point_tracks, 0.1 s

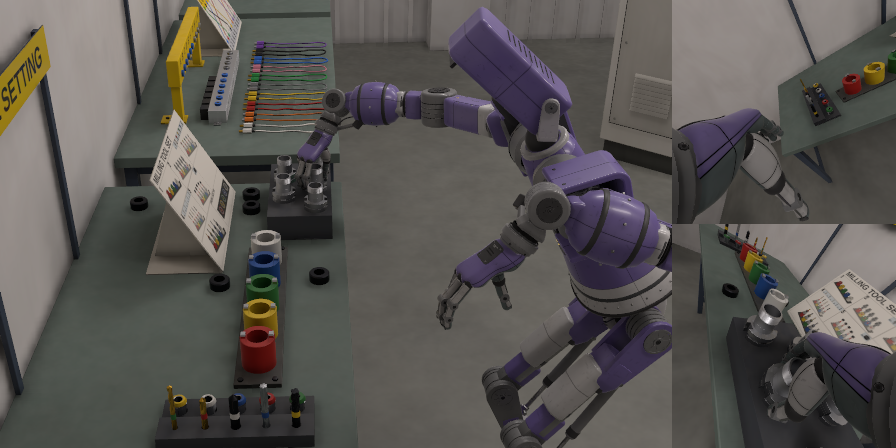R -56 -115 2440, 2 87 50, -69 37 -62, 54, tips 15 12 124, 24 81 125, 6 81 125, -10 40 60. L 237 146 1522, 1 86 50, 97 -14 22, 96, tips 15 12 123, 21 -106 124, 4 -106 125, -13 -107 122. Base. Camera 1217, -1 -86 -50
0: (313.3, 140.9, 2.381)
1: (324.0, 176.4, 2.464)
2: (304.8, 185.5, 2.417)
3: (0.015, 0.012, 0.124)
4: (0.024, 0.081, 0.125)
5: (0.006, 0.081, 0.125)
6: (-0.010, 0.040, 0.060)
10: (478.8, 248.7, 1.462)
11: (505.1, 302.9, 1.535)
12: (442.0, 313.8, 1.509)
13: (0.015, 0.012, 0.123)
14: (0.021, -0.106, 0.124)
15: (0.004, -0.106, 0.125)
16: (-0.013, -0.107, 0.122)
base: (0.000, 0.000, 0.000)

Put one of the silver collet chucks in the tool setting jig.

0: (313.3, 137.7, 2.375)
1: (322.3, 174.0, 2.453)
2: (307.0, 181.5, 2.416)
3: (0.019, 0.057, 0.110)
4: (0.022, 0.057, 0.120)
5: (0.006, 0.058, 0.119)
6: (-0.010, 0.040, 0.059)
10: (478.8, 248.8, 1.462)
11: (505.1, 303.0, 1.535)
12: (441.9, 313.9, 1.509)
